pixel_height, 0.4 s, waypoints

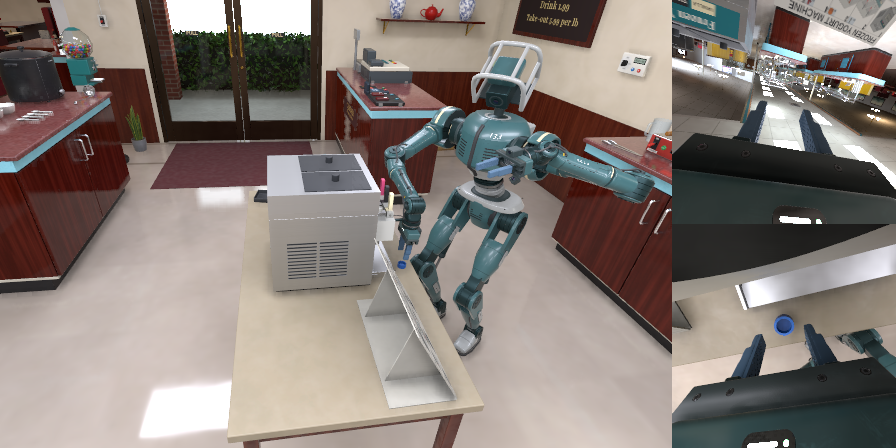R 296 871 1240, -8 100 0, -16 -1 99, 55. L 463 443 1067, -93 17 -32, 33 1 -94, 47. Base. Camera 944, 2 52 86, 100 -3 0

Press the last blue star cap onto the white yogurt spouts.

R400263015500501499500 L485169501 B500500500
